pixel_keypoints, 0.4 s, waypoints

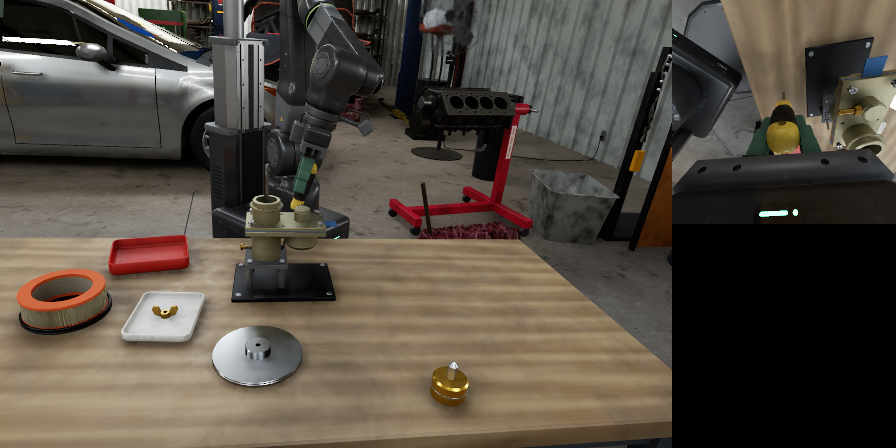R -71 -81 908, -32 88 35, 8 39 -92, 31. Base. Camera 439, 7 -92 -39

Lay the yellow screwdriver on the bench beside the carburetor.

R499368513485450511486461518 B500500500
